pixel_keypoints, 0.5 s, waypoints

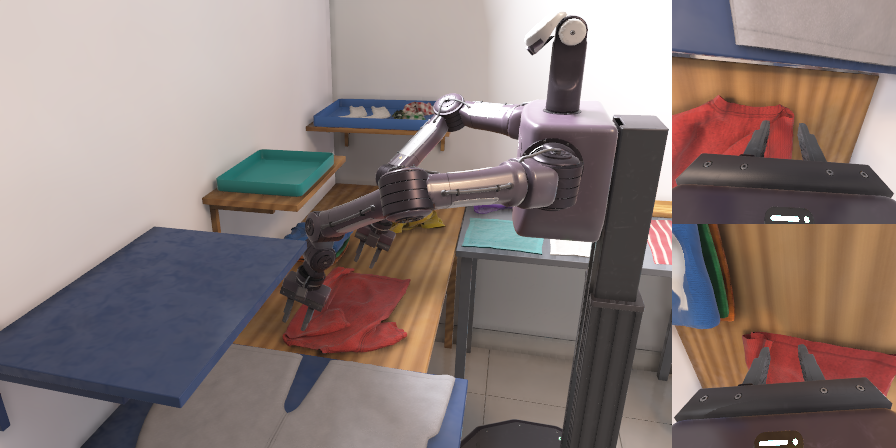R 89 113 1761, -31 83 46, 91 40 -13, 40. L -102 243 1430, -29 84 46, -91 -39 14, 40. Base. Camera 1624, -3 -92 -39

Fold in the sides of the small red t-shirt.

R560489475545540475564546471 L528556492510615491534624487 B500500500
